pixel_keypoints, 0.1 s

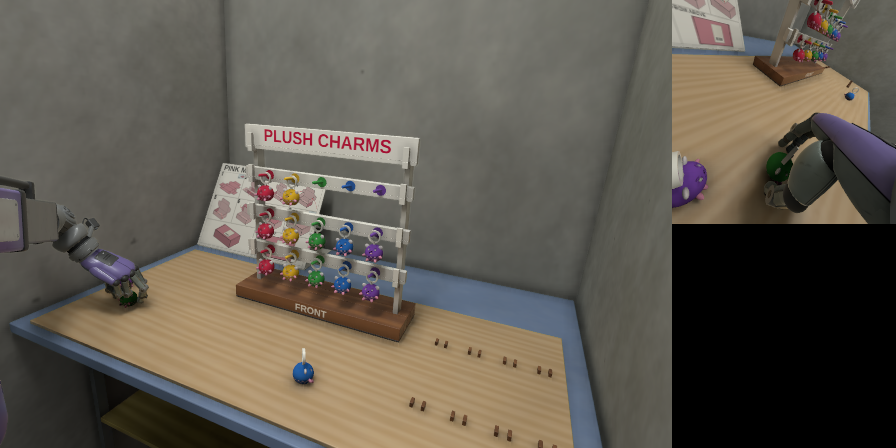R -500 170 990, -1 86 51, 99 8 -10, 51, tips 15 14 122, 24 81 123, 6 81 123, -8 31 78, -18 33 70. Base. Camera 515, 4 -95 -30

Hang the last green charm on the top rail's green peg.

R279545495279602501308607497t500500500i500500500m500500500r500499499l500500500 B500500500
